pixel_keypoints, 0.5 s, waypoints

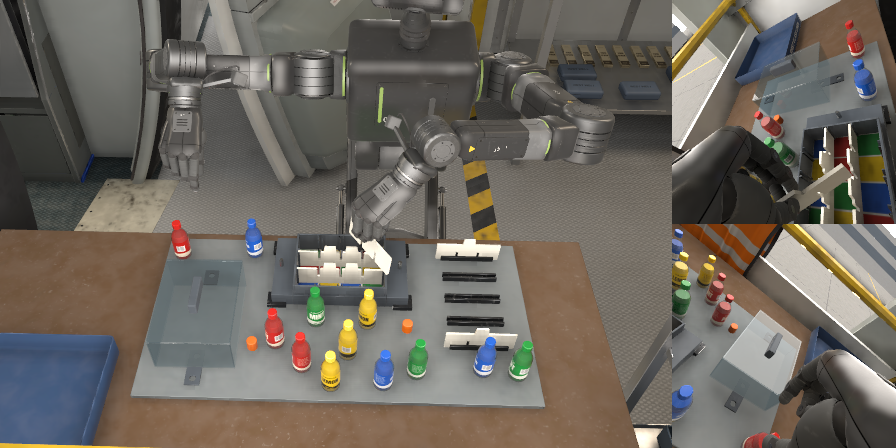R -267 -90 1283, 0 73 69, -3 69 -73, 20, tips 15 23 125, 15 71 125, 6 44 75, -10 40 66, -22 39 60. L 63 14 1251, -4 67 74, 87 -34 35, 1, tips 14 -36 124, 21 -52 124, 5 -51 122, -10 -40 66, -22 -39 59. Base. Camera 1087, 0 -69 -73

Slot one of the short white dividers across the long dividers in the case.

R352353500363421499360438502t500500500i500500500m500500500l500500500 L507442508507507507500508511t500494500i499500501m499497502r500500500l500500499 B500500500
